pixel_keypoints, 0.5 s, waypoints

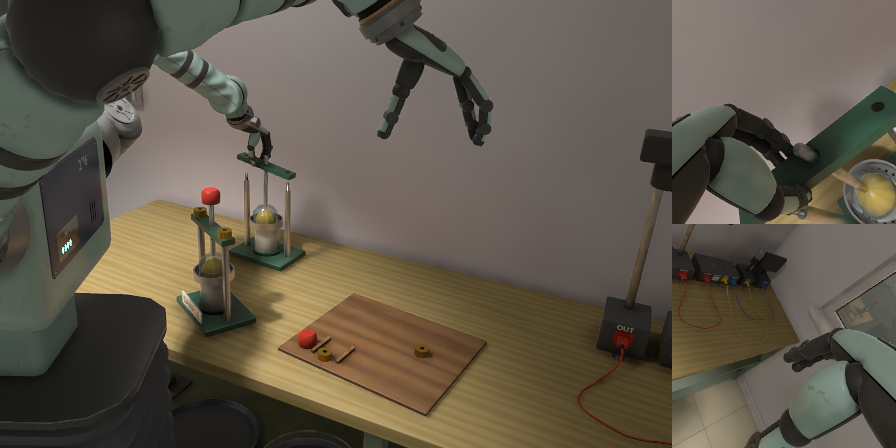R 102 -100 671, -4 92 39, 100 3 3, 81, tips 13 -10 103, 18 89 104, 3 90 105. L -192 -159 1548, -3 92 39, -49 32 -81, 25, tips 12 -22 104, 19 -59 105, 5 -59 104. Base. Camera 723, 4 -92 -39

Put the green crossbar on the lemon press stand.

R606187499547359499639363500 L422345504419417508427413500t501484495i499508498m500508497 B500500500
